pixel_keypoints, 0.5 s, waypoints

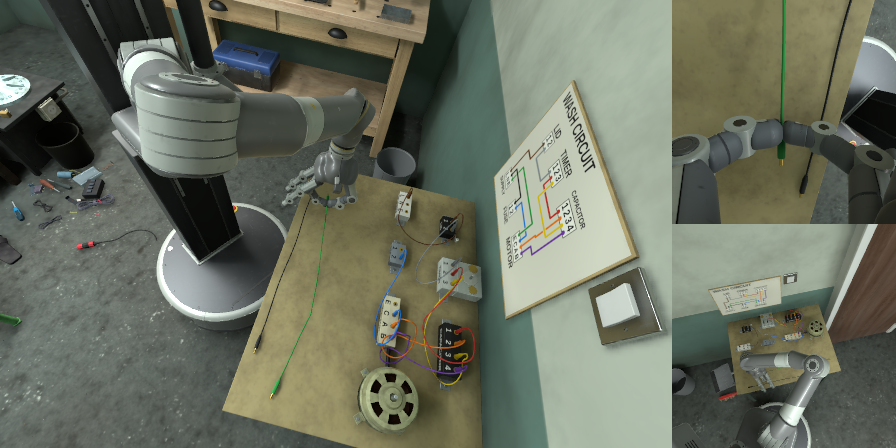R -27 -54 863, -22 67 71, -97 -19 -13, 0, tips 0 -13 157, 30 114 165, 0 7 160, -30 114 165. Base. Camera 760, 11 -53 -84

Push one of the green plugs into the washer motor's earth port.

R501378371497451351486449347t500503499i500501500m500496498r500501499 B500500500
